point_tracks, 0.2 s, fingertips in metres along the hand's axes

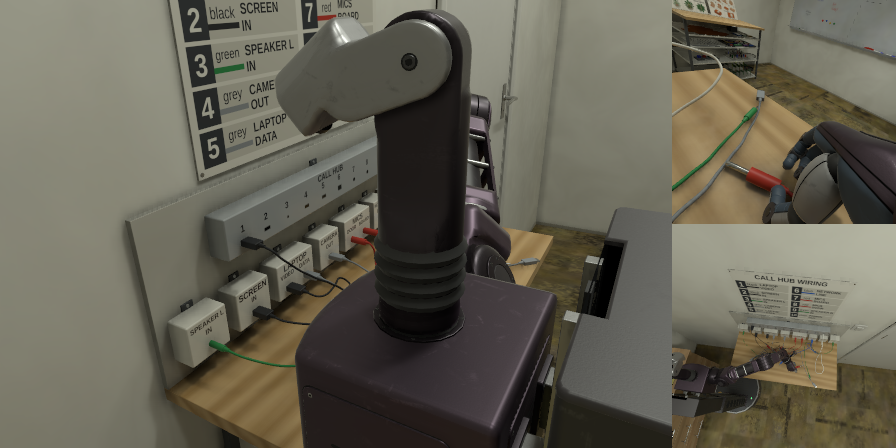R 257 108 1086, 13 64 75, 98 4 -20, 11, tips 14 22 90, 15 55 91, 5 37 62, -9 34 55, -18 33 50. Base. Camera 1422, -5 -92 -40
0: (457.6, 238.6, 0.995)
1: (447.1, 272.8, 1.089)
2: (461.7, 273.7, 1.083)
3 thumb: (0.014, 0.022, 0.090)
4 index: (0.015, 0.055, 0.091)
5 middle: (0.005, 0.037, 0.062)
6 ring: (-0.009, 0.034, 0.055)
7 little: (-0.018, 0.033, 0.050)
base: (0.000, 0.000, 0.000)

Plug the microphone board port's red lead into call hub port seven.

0: (458.0, 241.2, 0.998)
1: (447.0, 274.7, 1.093)
2: (461.9, 275.5, 1.087)
3 thumb: (0.014, 0.023, 0.090)
4 index: (0.015, 0.057, 0.091)
6 ring: (-0.008, 0.034, 0.056)
